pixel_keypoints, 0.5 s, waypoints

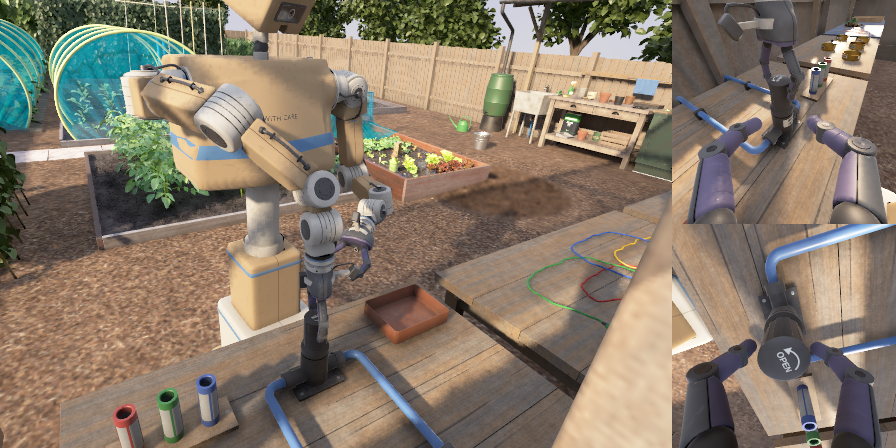R -42 217 840, -6 90 43, 26 43 -86, 63, tips 0 -40 146, 0 39 146. L 12 118 954, -39 66 -64, -92 -22 33, 52, tips 0 35 146, 0 -34 147. Base. Camera 730, 6 -90 -44

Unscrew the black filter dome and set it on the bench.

R482578499489633494470661507t500500500i500499500 L521520500490563501518576499t500500500i500500500 B500500500
